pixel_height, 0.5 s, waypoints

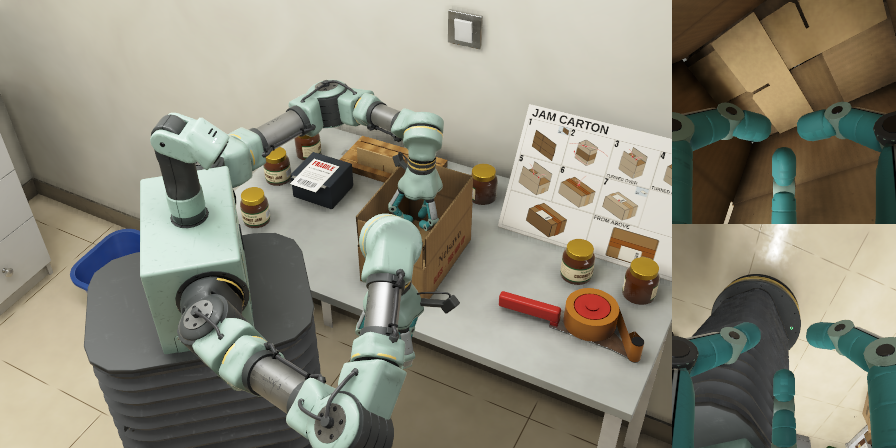R 21 1080 925, 0 100 0, -64 0 -77, 40, tips 0 -28 146, 24 14 147, -24 14 147. L 94 1253 1437, -6 100 -3, 51 6 86, 22, tips 0 19 133, 16 -10 133, -16 -9 133. Base. Camera 1380, -5 65 75, 100 7 0

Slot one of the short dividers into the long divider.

R394347300500500500500t500500500i500500500m500500500 L417240070491500506500t500499500i500500500m500500500 B500500500
